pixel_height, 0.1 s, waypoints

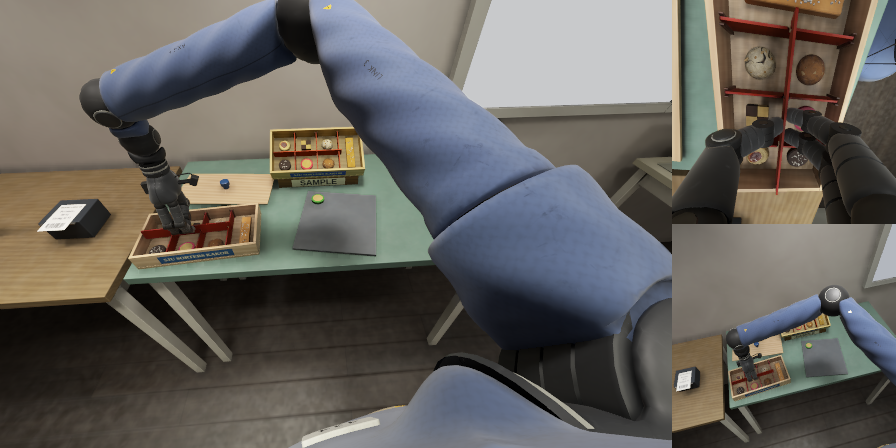R -440 564 535, 2 100 -9, 19 -9 -98, 0, tips 0 -11 176, 15 10 177, -15 9 178. Base. Camera 632, 0 72 69, 100 0 0

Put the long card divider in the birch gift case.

R186228053501500500500t500513494i500491496m500490495 B500500500
